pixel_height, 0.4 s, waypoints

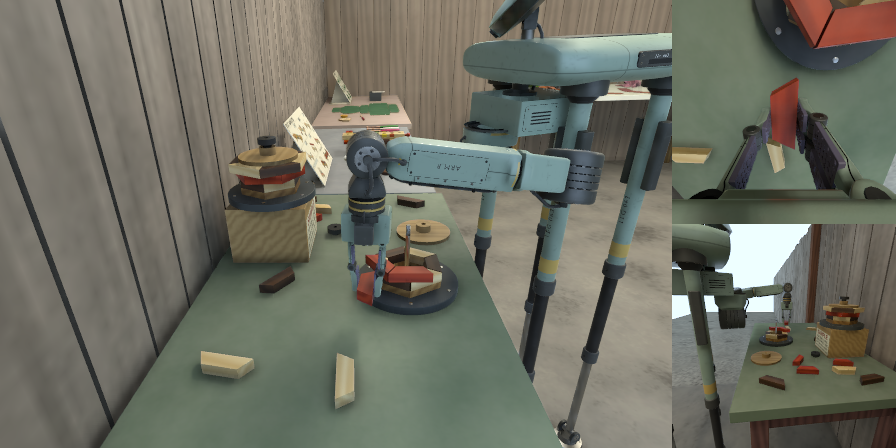R 42 425 662, -1 100 -1, 98 0 -19, 29. Base. Camera 531, -2 42 91, 100 4 0

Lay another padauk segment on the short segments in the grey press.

R419253116501533499492 B500500500
